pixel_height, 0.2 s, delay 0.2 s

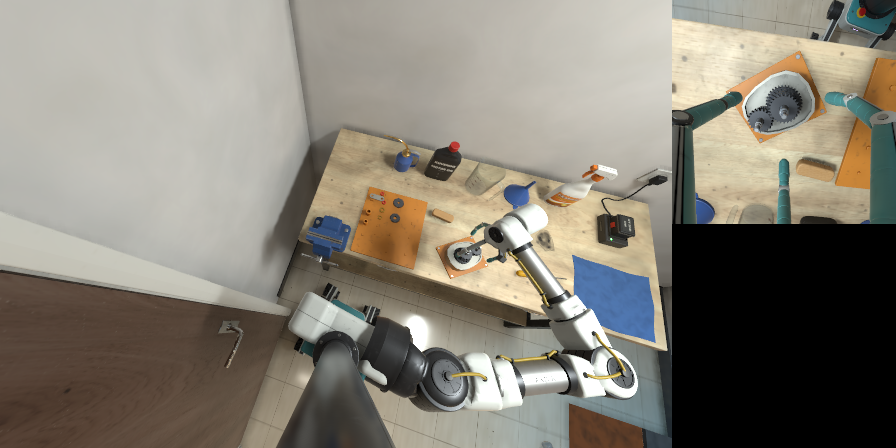R 519 955 268, 0 100 0, -77 0 64, 117, tips 0 -66 203, 56 32 203, -56 32 204. Base. Camera 1097, -1 93 36, 100 1 0

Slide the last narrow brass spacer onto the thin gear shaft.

R473248141500500500558t500469496i527515496m472516496 B500500500
